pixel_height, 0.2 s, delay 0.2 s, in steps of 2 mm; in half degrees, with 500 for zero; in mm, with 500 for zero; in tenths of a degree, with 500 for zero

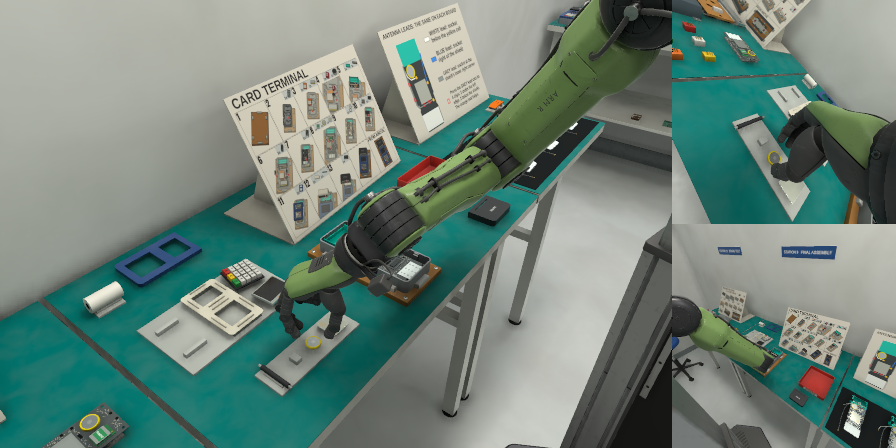R -33 579 559, 0 100 -1, -98 0 19, 34, tips 15 22 124, 23 71 126, 6 71 126, -10 40 66. Base. Camera 1443, 0 57 82, 100 0 0

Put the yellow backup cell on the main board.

R312335424500500500501t500500500i500500500m500500500r500500500 B500500500
